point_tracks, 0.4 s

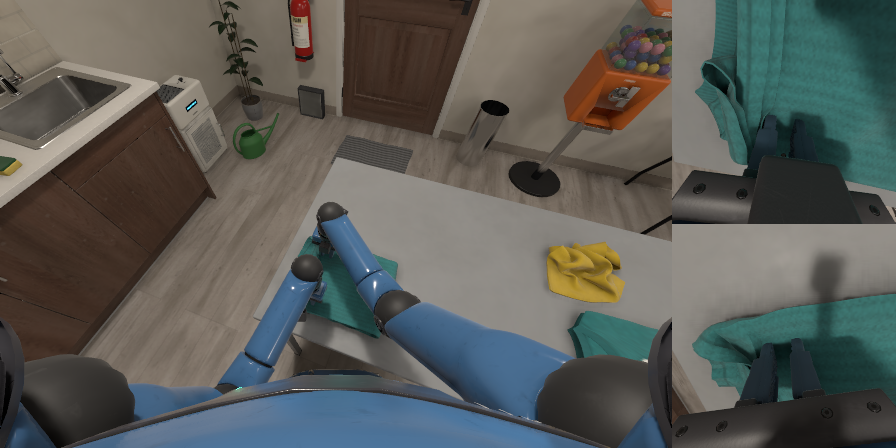R -29 97 934, -6 54 84, 94 31 -13, 19. L -83 231 844, -6 54 84, 94 30 -13, 19. Base. Head 0 56. Camera 1631, 0 -56 -83
0: (328.1, 233.5, 0.833)
1: (321.3, 249.4, 0.936)
2: (331.9, 253.0, 0.931)
10: (307.4, 283.7, 0.744)
11: (314.3, 299.4, 0.842)
12: (302.7, 295.2, 0.847)
base: (0.000, 0.000, 0.000)
head: (0.000, 0.977)

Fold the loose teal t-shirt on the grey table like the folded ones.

0: (324.9, 232.9, 0.836)
1: (315.9, 248.0, 0.940)
2: (331.6, 253.3, 0.933)
10: (304.2, 282.8, 0.746)
11: (314.0, 299.5, 0.843)
12: (296.8, 293.3, 0.850)
head: (-0.002, 0.978)
